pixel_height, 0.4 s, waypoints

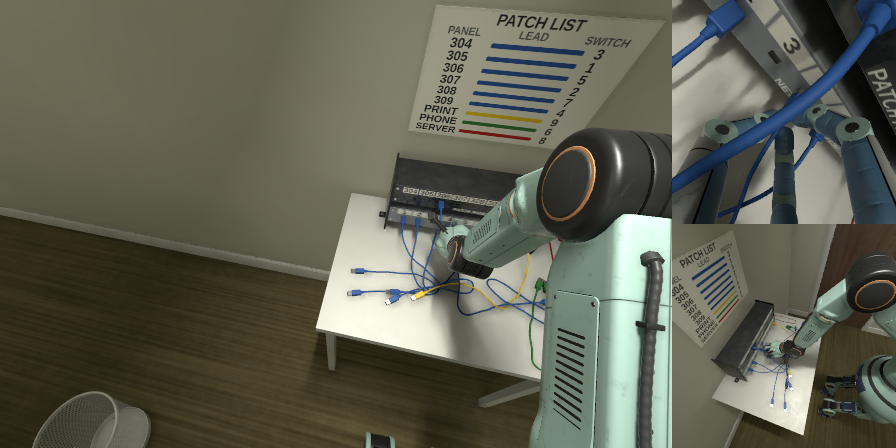R 324 678 493, 20 67 71, 96 -29 1, 9, tips 0 -9 147, 13 8 147, -11 7 148. Base. Camera 758, 0 78 62, 100 0 0

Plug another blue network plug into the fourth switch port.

R448232081500500500499t500500498i500500500m502498499
